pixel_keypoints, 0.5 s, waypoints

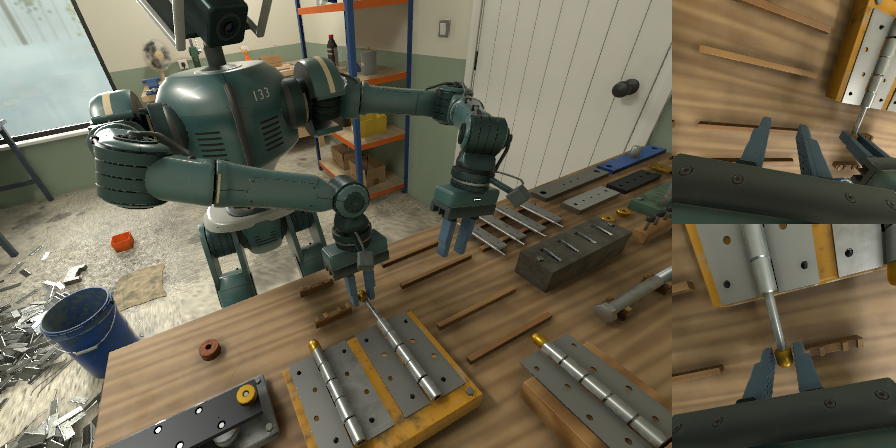R 51 138 611, 16 88 44, -90 31 -30, 24. L 220 46 599, -10 91 40, -91 9 -41, 32. Base. Camera 509, -10 -82 -57

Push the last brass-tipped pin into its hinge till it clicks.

R512520530530592527511603528 L630444500 B500500500
